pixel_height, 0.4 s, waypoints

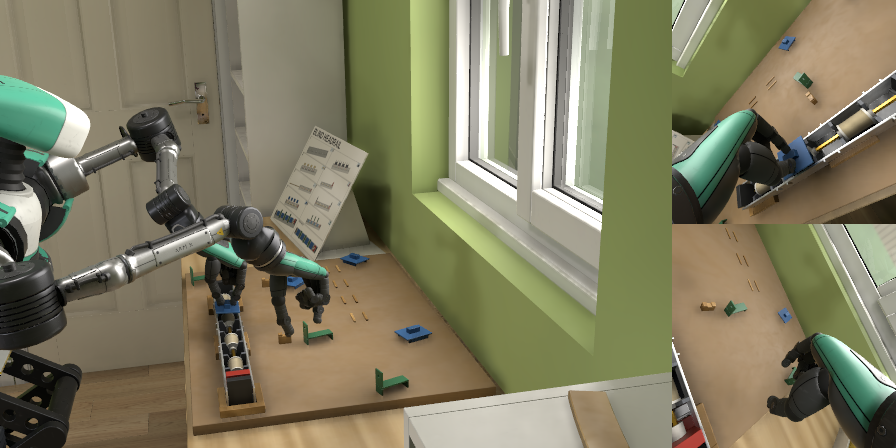R -74 546 1230, 12 99 -11, 71 -1 70, 30, tips 15 16 124, 15 78 125, 7 44 74, -10 41 65, -21 39 60. L -232 595 1459, -8 99 11, -98 -6 -19, 1, tips 15 -35 124, 16 -57 126, 6 -44 65, -10 -42 58, -21 -41 53. Base. Camera 686, -1 30 96, 100 4 0

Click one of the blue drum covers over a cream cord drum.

R302320140500500500501t500499500i500500500m500500500r500500500l500500499 L226300085498499498499t501493498i501508498m500500500r500500500l500500500 B500500500
